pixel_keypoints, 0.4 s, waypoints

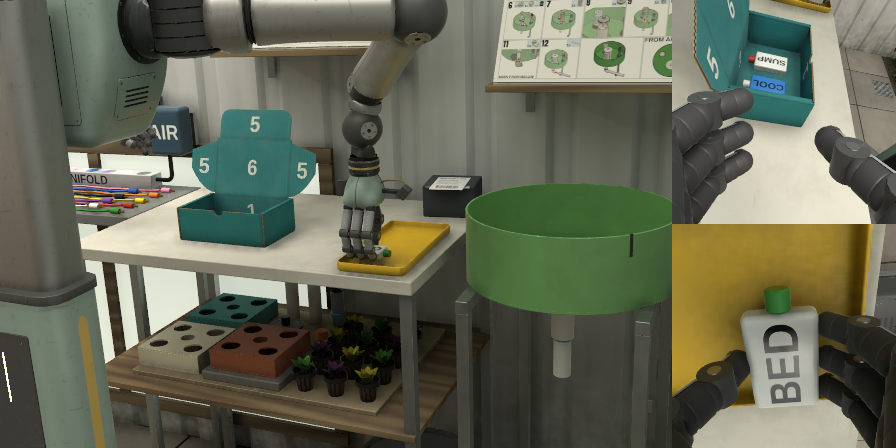R 62 45 1696, 5 96 27, -42 27 -87, 40, tips 0 -30 145, 23 28 147, 0 28 147, -23 28 147. L -454 -188 2011, 79 53 -30, -43 13 -89, 39, tips 0 29 145, 23 -28 147, 0 -28 147, -23 -28 147. Base. Camera 1371, -6 -96 -28

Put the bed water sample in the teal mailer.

R513394507523480501508488513t500513497i500493499m500493499r500493499 L267339500t500499499i500501500m500500500r500500500 B500500500
